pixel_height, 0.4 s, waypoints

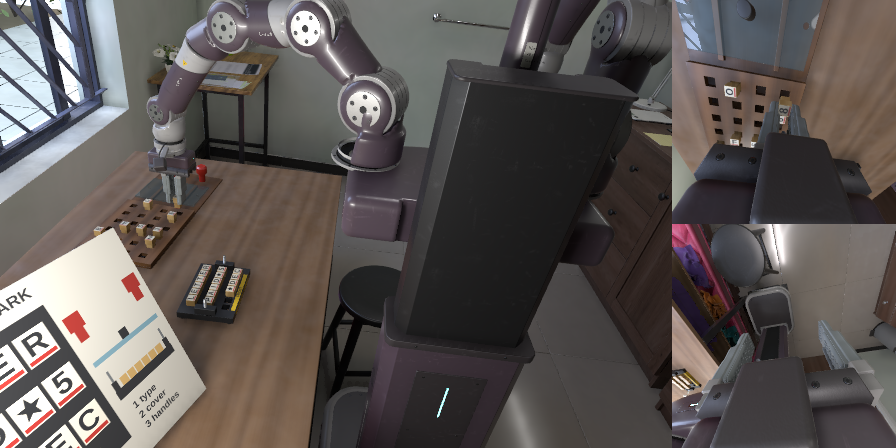R 468 382 1013, 0 100 0, 100 0 -8, 94. L -333 595 979, 0 100 1, 99 0 -16, 16. Base. Camera 661, 5 54 84, 100 -10 0

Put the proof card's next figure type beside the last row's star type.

R517140279500500500500 L178193092500499499498 B500500500
